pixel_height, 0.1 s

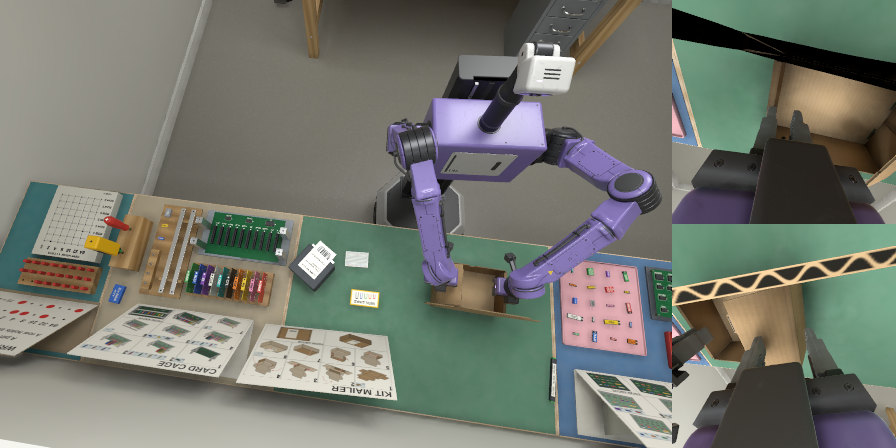R 331 1140 146, 31 95 -5, -94 31 16, 58. L 520 1158 114, 8 100 -2, -99 8 14, 22. Base. Camera 1243, -2 96 29, 100 2 0

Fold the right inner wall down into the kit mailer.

R444283077501500507501 L498292078501500501499
